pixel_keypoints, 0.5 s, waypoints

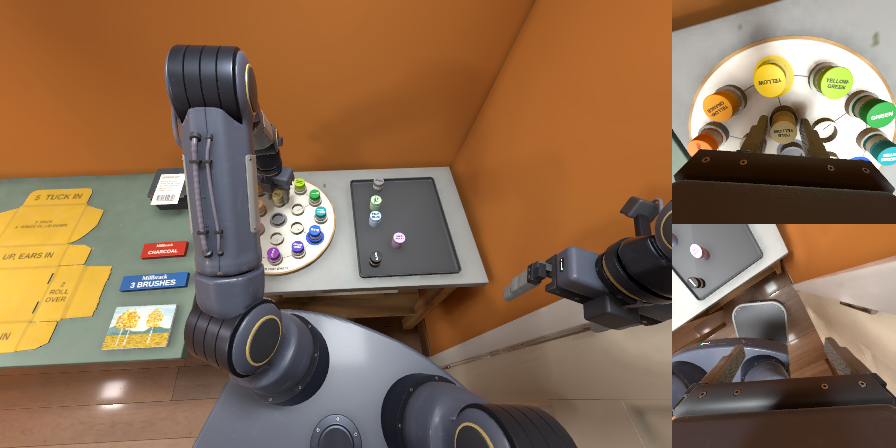R 321 123 413, 0 53 85, 93 32 -20, 110. L -175 -82 855, 0 53 85, 97 22 -14, 44. Base. Head 22 58. Camera 730, 0 -53 -85

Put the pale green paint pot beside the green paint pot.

R786578500669599500764649500 L453401449469450454448442456 B500500500 E500500
